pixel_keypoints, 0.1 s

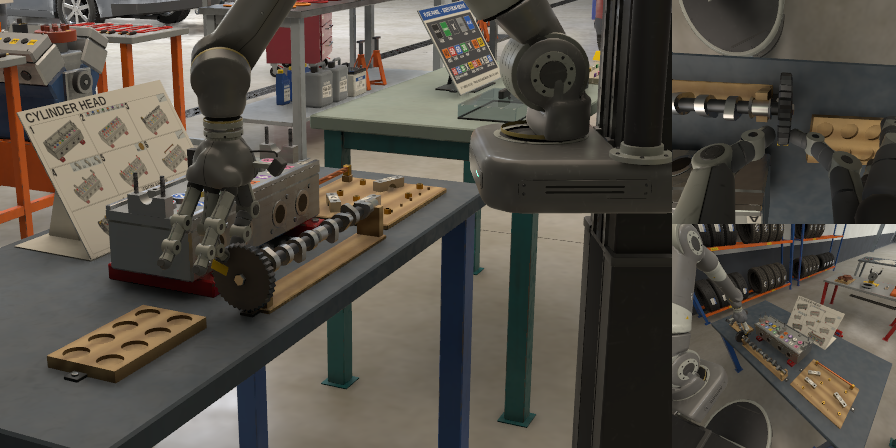R -167 36 1636, 1 96 29, -46 26 -85, 16, tips 0 -24 174, 30 122 159, 0 16 175, -30 124 158. Base. Camera 614, -1 -96 -29

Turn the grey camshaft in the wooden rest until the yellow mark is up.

R389423500401528503384540497t500498501i500502498m500510504r500501498 B500500500
